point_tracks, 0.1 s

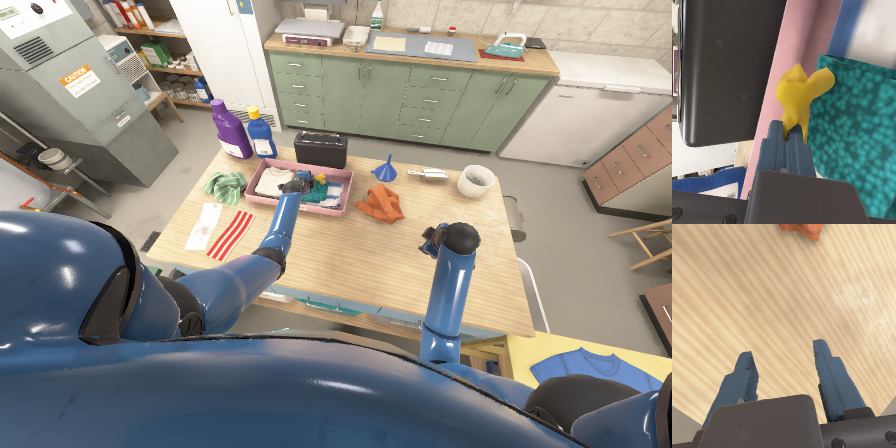R 301 60 727, 9 12 99, 62 -78 3, 51. L -114 -210 1011, 19 -41 89, -4 91 42, 4. Base. Camera 851, 0 -53 -85
0: (441.7, 239.7, 0.609)
1: (421.1, 249.9, 0.726)
2: (434.4, 232.8, 0.729)
10: (301.2, 183.2, 0.904)
11: (309.8, 179.2, 1.016)
12: (309.7, 173.9, 1.006)
base: (0.000, 0.000, 0.000)

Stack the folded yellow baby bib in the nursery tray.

10: (300.6, 185.6, 0.903)
11: (309.2, 181.9, 1.016)
12: (309.1, 176.2, 1.005)
